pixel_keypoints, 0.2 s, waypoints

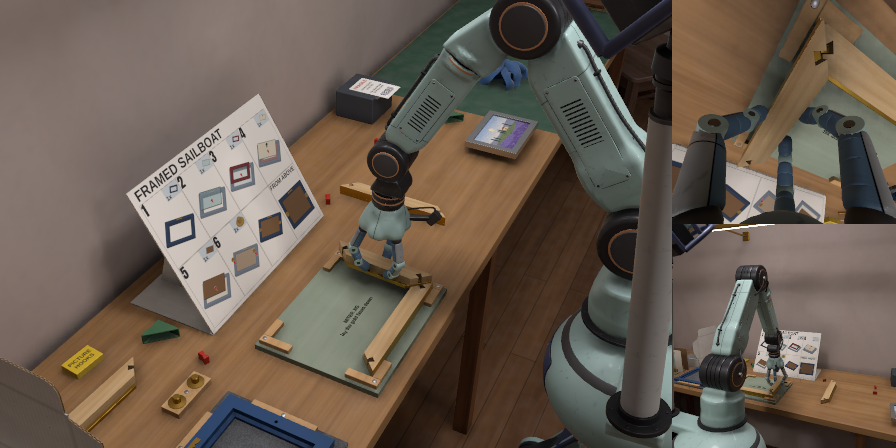R 84 76 1529, -6 78 63, -47 53 -70, 39, tips 0 -29 147, 22 14 146, -22 15 146. Base. Camera 1021, 0 -81 -59

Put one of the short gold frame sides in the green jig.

R549494505548556502538576508t500506498i499495499m502495499 B500500500
